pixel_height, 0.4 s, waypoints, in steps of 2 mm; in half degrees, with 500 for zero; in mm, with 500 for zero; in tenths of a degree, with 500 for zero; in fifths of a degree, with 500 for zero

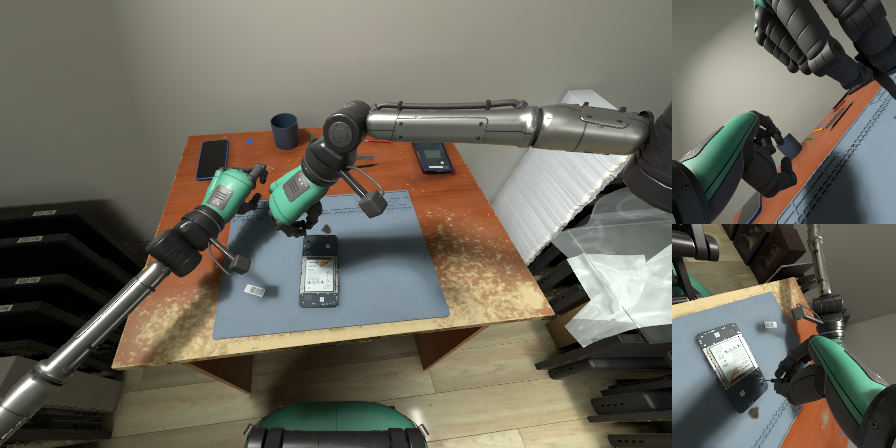R -61 415 305, 4 97 25, -90 15 -41, 1, tips 14 35 124, 21 51 124, 4 51 123, -9 33 67, -19 34 62. L -160 434 426, 24 63 74, -37 76 -53, 11, tips 17 -29 106, 18 -65 108, 7 -44 74, -10 -40 66, -21 -39 60. Base. Head 0 44. Camera 1258, 0 80 60, 100 0 0

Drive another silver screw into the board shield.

R302220427493518501499t499504499i500500500m500497499r500499501l500500500 L261187412500500500501t500501500i500500500m500500500r500500500l500500500 B500500500 E500500
